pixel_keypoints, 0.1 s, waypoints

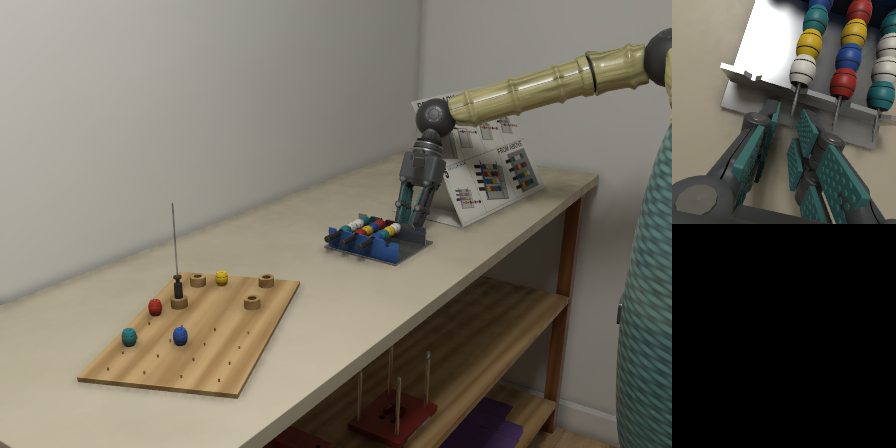R 156 -4 1569, -25 97 -4, -82 -20 53, 20. Base. Camera 541, 1 -94 -33

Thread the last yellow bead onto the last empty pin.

R583398491576482490560476490 B500500500
